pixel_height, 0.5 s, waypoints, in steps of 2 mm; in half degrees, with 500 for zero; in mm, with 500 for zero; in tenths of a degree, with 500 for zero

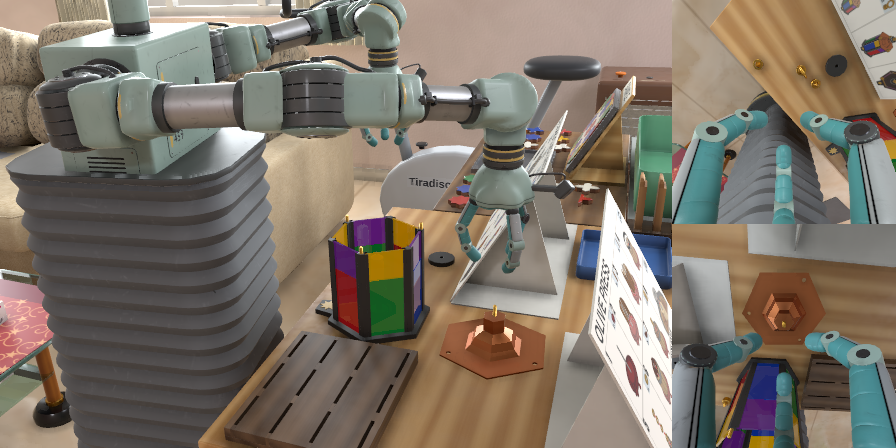R 226 483 964, -1 100 0, -74 -1 -68, 51, tips 0 -34 146, 29 17 146, -29 17 146. L 81 407 1380, 0 100 0, 86 0 -52, 40, tips 0 28 146, 24 -14 147, -24 -14 147. Base. Camera 1412, -2 40 92, 100 6 0

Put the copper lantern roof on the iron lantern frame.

R496286436499501499501t500499500i500500500m500500500 L345154497500424500499t500500500i500500500m500500500 B500500500
